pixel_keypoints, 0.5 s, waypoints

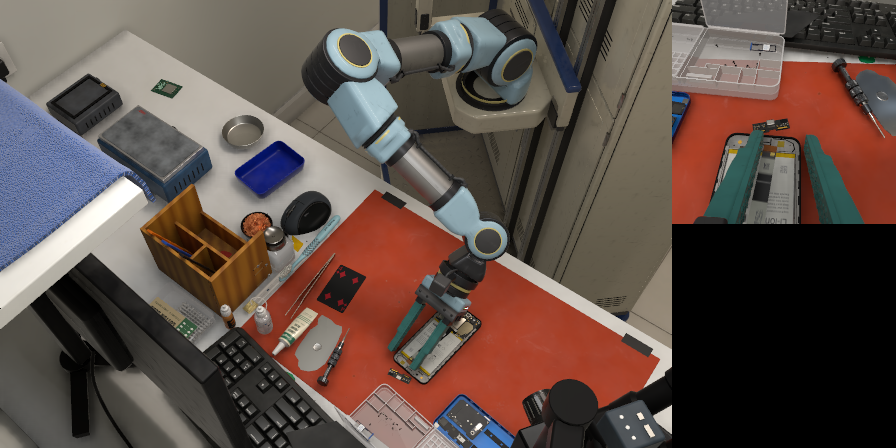R 119 221 1201, -51 83 23, -71 -56 44, 39. Camera 1892, -5 -58 -81

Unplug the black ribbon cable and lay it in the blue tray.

R612612493585711494562682491
